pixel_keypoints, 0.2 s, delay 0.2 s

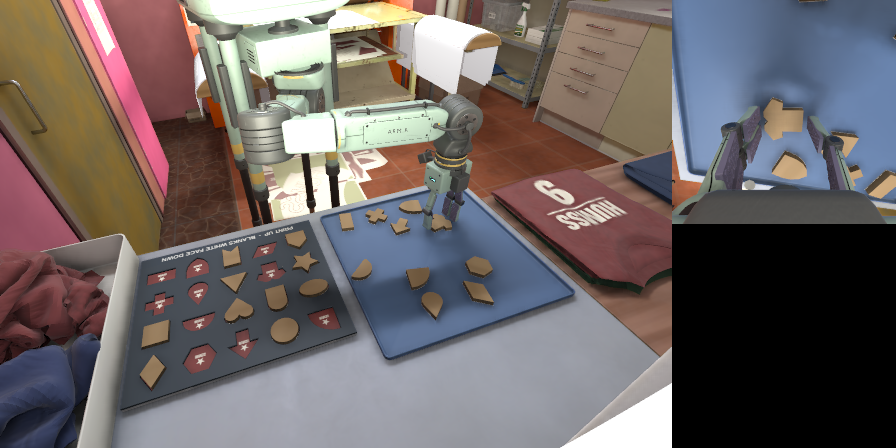R 244 -17 814, 5 76 65, -86 36 -36, 60. Base. Camera 558, -5 -76 -65

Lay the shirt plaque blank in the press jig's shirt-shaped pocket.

R610426505611483500591498508 B500500500
